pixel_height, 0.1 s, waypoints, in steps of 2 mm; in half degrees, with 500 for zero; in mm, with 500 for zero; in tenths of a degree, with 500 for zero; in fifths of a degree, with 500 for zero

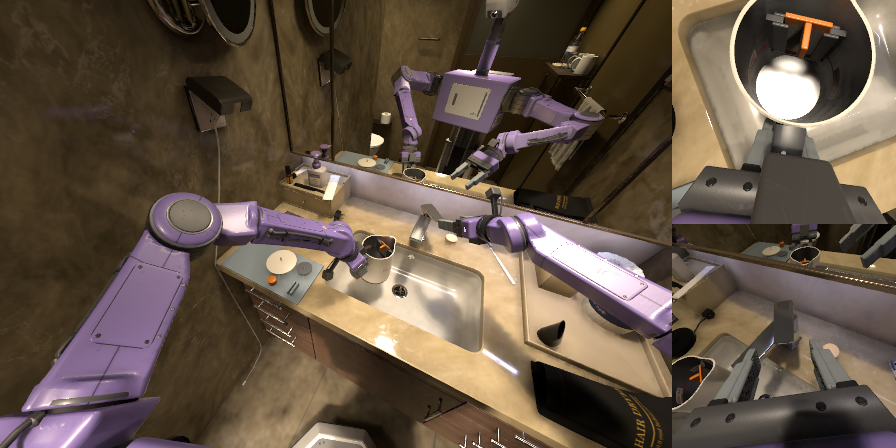R 361 468 510, -18 58 80, 98 0 22, 65. L 78 612 445, 35 91 23, 55 0 -84, 29. Base. Head 7 43. Camera 1472, 0 68 73, 100 0 0

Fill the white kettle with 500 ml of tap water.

R444220493501506500500 L376267422502497499472 B500500499 E499500
